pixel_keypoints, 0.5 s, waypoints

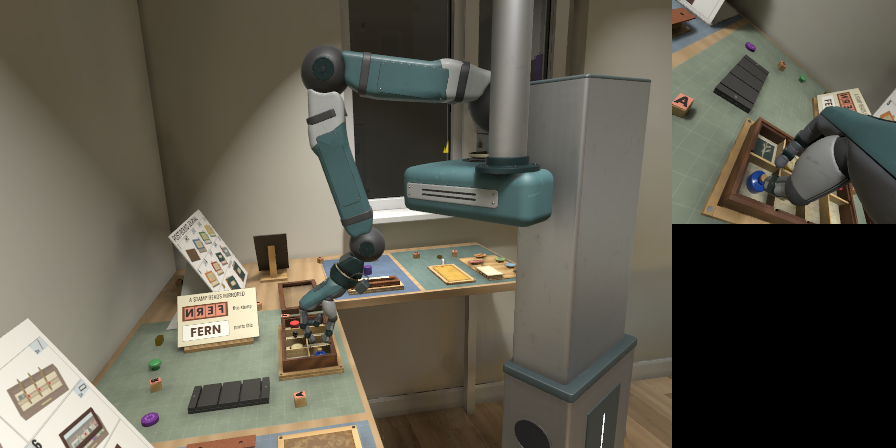R -39 251 905, 5 98 21, -99 2 11, 6, tips 16 32 124, 15 62 126, 6 44 74. Base. Camera 503, -5 -98 -21

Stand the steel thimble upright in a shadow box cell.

R499547570508620561494618571t500492500i500508500m500499500
